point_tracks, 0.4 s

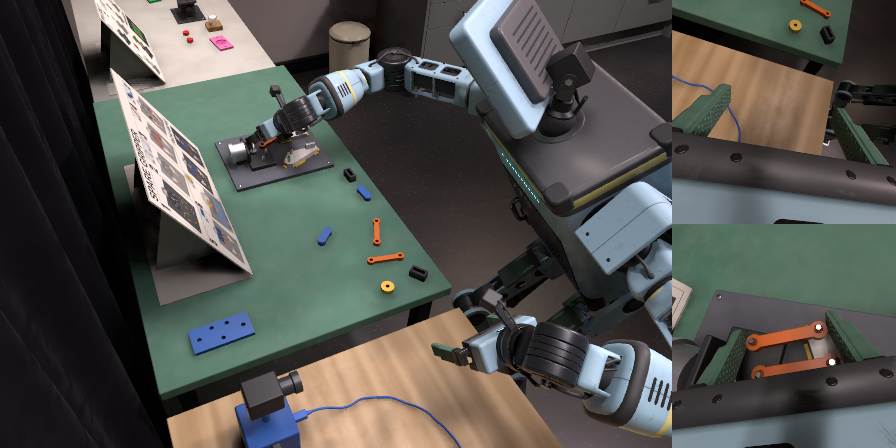R -212 -261 1538, -58 10 81, 67 -51 54, 87. L 224 191 920, -35 7 94, 88 -33 35, 110. Base. Camera 938, 1 -71 -70
0: (281.9, 121.2, 1.441)
1: (247.1, 139.9, 1.509)
2: (274.8, 124.2, 1.567)
10: (511.7, 344.4, 0.807)
11: (495.3, 319.5, 0.942)
12: (435.1, 350.0, 0.897)
base: (0.000, 0.000, 0.000)

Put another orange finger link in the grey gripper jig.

0: (281.9, 121.4, 1.441)
1: (245.7, 141.0, 1.507)
2: (276.2, 123.7, 1.571)
